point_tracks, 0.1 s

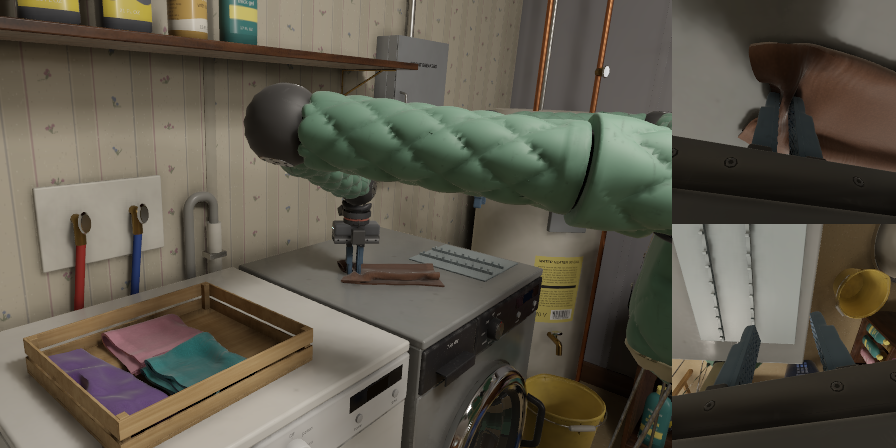R 404 -63 1410, -4 97 26, 44 -21 87, 51. L 44 113 1254, -4 97 26, 99 0 14, 11. Base. Camera 449, 4 -97 -26
0: (483.7, 158.0, 1.379)
1: (476.2, 202.9, 1.379)
2: (481.1, 198.5, 1.441)
10: (355.2, 221.8, 1.223)
11: (358.9, 268.1, 1.256)
12: (346.6, 268.2, 1.252)
base: (0.000, 0.000, 0.000)

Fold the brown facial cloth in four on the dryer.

0: (483.8, 157.9, 1.379)
1: (476.3, 202.8, 1.379)
2: (481.2, 198.5, 1.441)
10: (356.2, 223.0, 1.223)
11: (359.6, 269.2, 1.256)
12: (348.5, 269.4, 1.252)
